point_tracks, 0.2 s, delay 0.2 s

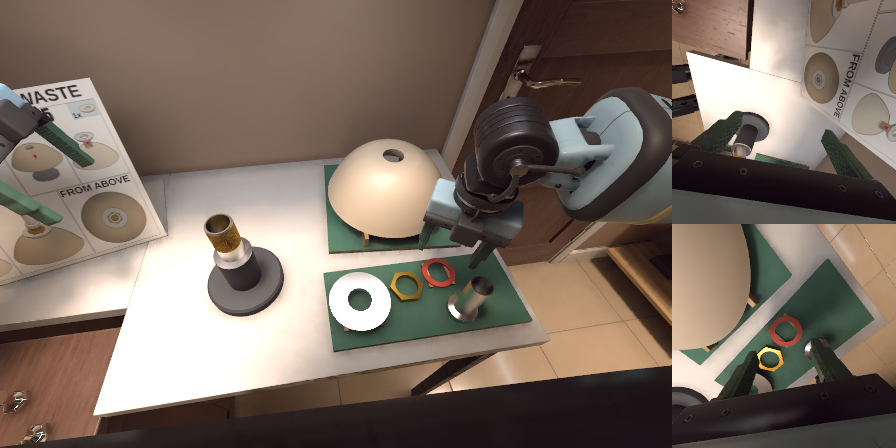R 183 44 459, -1 62 78, 91 33 -26, 72. L -390 -56 406, 25 57 78, -17 -77 62, 110. Base. Head -6 52. Camera 482, 0 -62 -78
0: (476.9, 199.4, 0.365)
1: (419.5, 239.9, 0.471)
2: (476.5, 260.3, 0.447)
10: (-43.2, 110.7, 0.312)
11: (82.3, 156.0, 0.446)
12: (44.3, 218.1, 0.366)
base: (0.000, 0.000, 0.000)
head: (-0.103, 0.901)

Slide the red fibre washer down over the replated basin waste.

0: (468.0, 221.4, 0.400)
1: (416.7, 254.1, 0.507)
2: (469.4, 273.8, 0.483)
10: (-43.3, 110.6, 0.312)
11: (82.2, 155.9, 0.446)
12: (44.2, 218.1, 0.366)
head: (-0.105, 0.898)
